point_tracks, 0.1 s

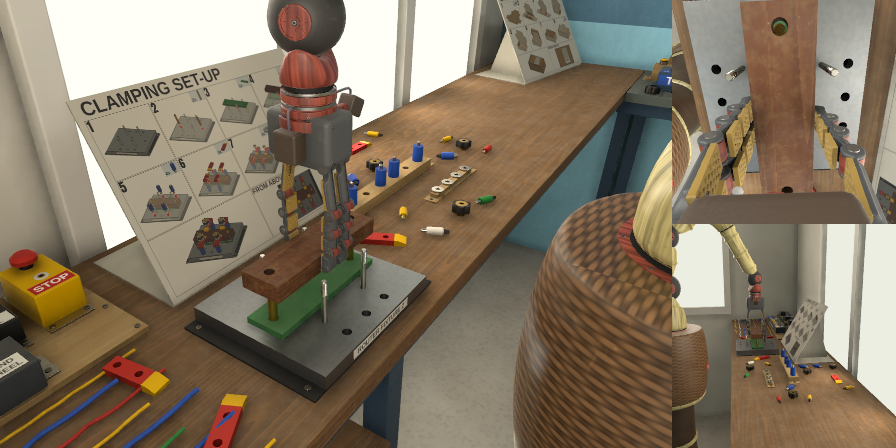R -30 25 696, 0 87 49, -81 -28 51, 57. Base. Camera 460, -1 -87 -49
0: (309.4, 156.1, 0.638)
1: (335.8, 251.6, 0.677)
2: (289.0, 233.7, 0.716)
base: (0.000, 0.000, 0.000)

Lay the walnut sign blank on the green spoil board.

0: (309.1, 160.7, 0.640)
1: (332.2, 254.5, 0.681)
2: (291.6, 238.7, 0.716)
